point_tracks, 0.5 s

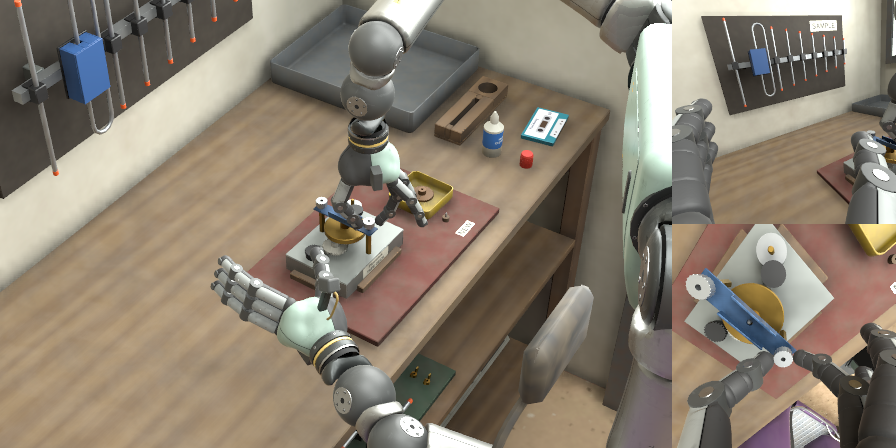R 52 -9 1742, 3 75 66, 97 -17 15, 18, tips 0 -19 145, 23 77 145, 0 16 147, -23 78 145. L -85 58 1502, -51 -66 55, 81 -17 55, 126, tips 0 76 145, 23 -74 147, 0 -74 147, -23 -74 147. Base. Camera 1249, -1 -76 -65
0: (367.5, 155.8, 1.663)
1: (356.6, 219.1, 1.739)
2: (380.1, 215.0, 1.745)
3: (0.000, -0.019, 0.145)
4: (0.023, 0.077, 0.145)
5: (0.000, 0.016, 0.147)
6: (-0.023, 0.078, 0.145)
10: (316.8, 330.1, 1.436)
11: (316.5, 256.2, 1.543)
12: (224.3, 277.2, 1.462)
13: (0.000, 0.076, 0.145)
14: (0.023, -0.074, 0.147)
15: (0.000, -0.074, 0.147)
16: (-0.023, -0.074, 0.147)
base: (0.000, 0.000, 0.000)

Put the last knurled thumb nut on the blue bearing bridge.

0: (369.3, 152.0, 1.660)
1: (359.5, 215.5, 1.735)
2: (376.8, 212.3, 1.741)
3: (0.000, -0.015, 0.143)
4: (0.023, 0.097, 0.133)
5: (0.000, 0.007, 0.143)
6: (-0.023, 0.097, 0.134)
10: (316.8, 330.0, 1.436)
11: (316.5, 256.2, 1.543)
12: (224.3, 277.1, 1.462)
